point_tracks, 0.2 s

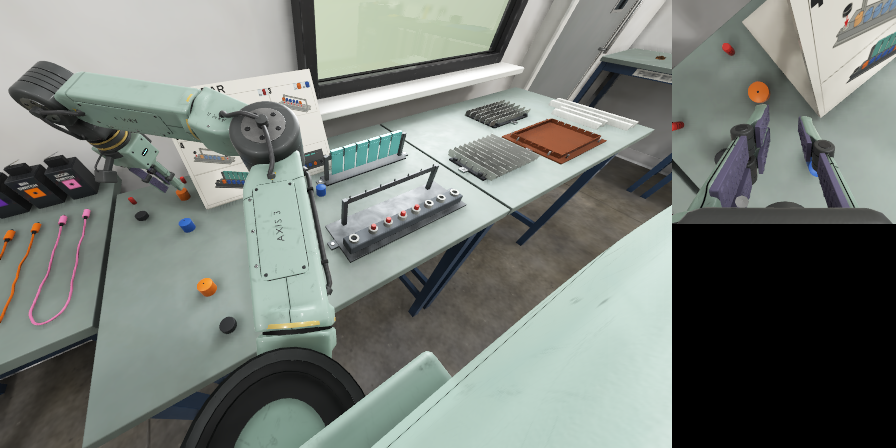R -431 -106 581, 6 40 91, 98 13 -13, 30. Base. Camera 454, 0 -67 -74
0: (126.5, 149.4, 0.472)
1: (160.1, 180.9, 0.584)
2: (177.4, 183.0, 0.578)
base: (0.000, 0.000, 0.000)

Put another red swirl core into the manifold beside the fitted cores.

0: (123.1, 144.8, 0.502)
1: (154.7, 174.6, 0.615)
2: (171.9, 175.9, 0.612)
